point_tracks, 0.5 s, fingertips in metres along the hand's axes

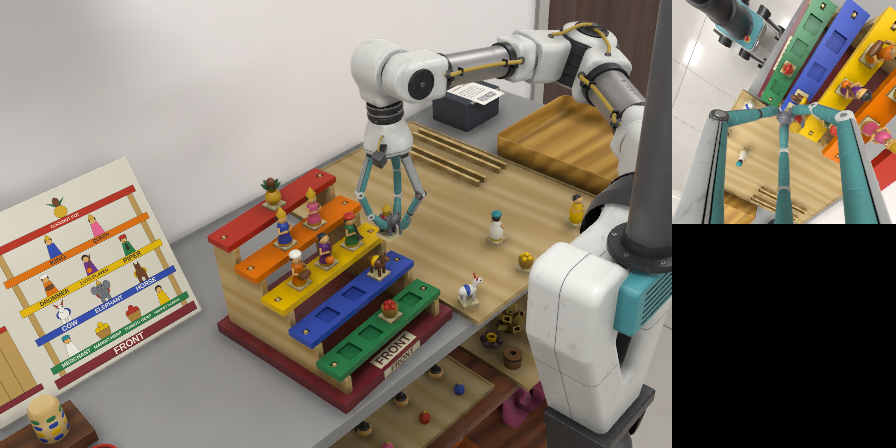R 105 -6 1372, 12 83 55, -73 -30 61, 24, tips 0 -18 198, 17 9 199, -15 9 199. Base. Camera 1028, -9 -81 -57
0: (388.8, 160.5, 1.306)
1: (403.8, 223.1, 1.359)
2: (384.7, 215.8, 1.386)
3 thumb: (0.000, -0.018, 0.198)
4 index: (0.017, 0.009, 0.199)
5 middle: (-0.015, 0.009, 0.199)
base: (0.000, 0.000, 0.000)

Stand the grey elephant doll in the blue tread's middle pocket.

0: (348.1, 211.8, 1.303)
1: (362.4, 271.6, 1.358)
2: (350.4, 266.4, 1.376)
3 thumb: (0.000, -0.014, 0.197)
4 index: (0.008, 0.006, 0.197)
5 middle: (-0.007, 0.006, 0.197)
base: (0.000, 0.000, -0.001)
